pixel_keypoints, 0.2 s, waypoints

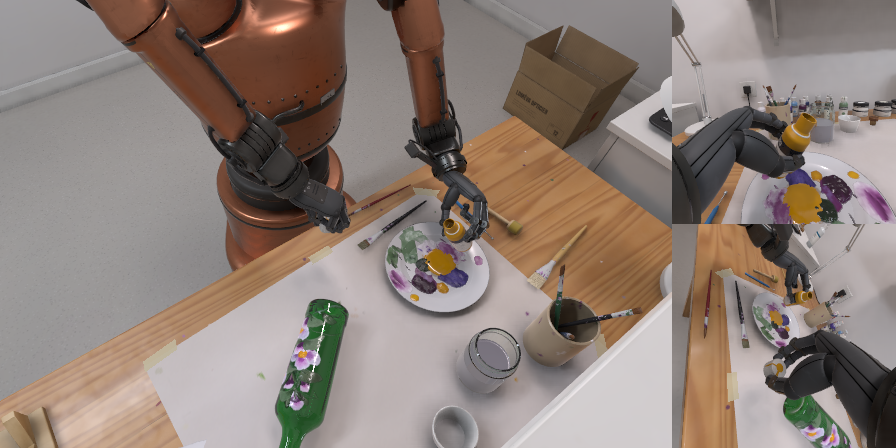R -18 -1 763, 0 58 81, 98 18 -12, 18, tips 13 24 104, 21 55 105, 5 54 105, -8 37 47. L 218 16 774, -26 97 1, -78 -22 59, 28, tips 13 -19 104, 20 -59 105, 6 -60 105, -8 -36 47. Camera 1490, 0 -58 -82

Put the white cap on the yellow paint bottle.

R479428464475497467487499470t501513496i498491498m500495498r500500500 L624421504595511489612519503t502484496i499508498m500509497r500500500
